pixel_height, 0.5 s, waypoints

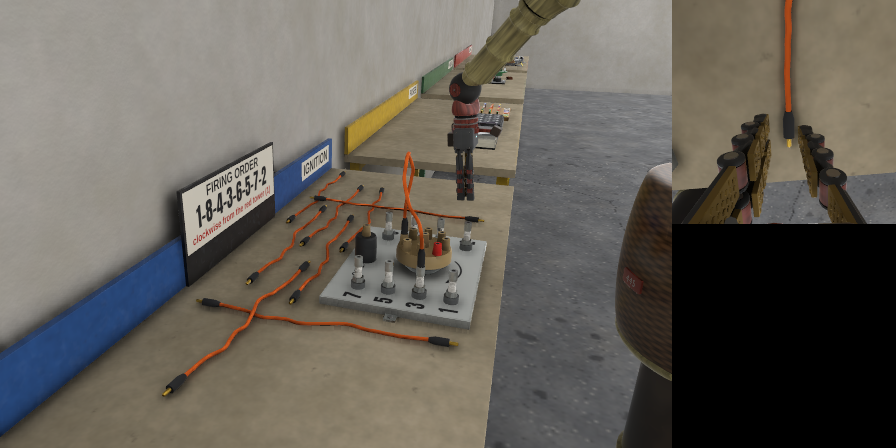R 364 483 1461, 10 99 -6, 38 2 92, 27. Base. Camera 572, 0 37 93, 100 -1 0

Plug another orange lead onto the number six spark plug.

R468212023501502497500 B500500500
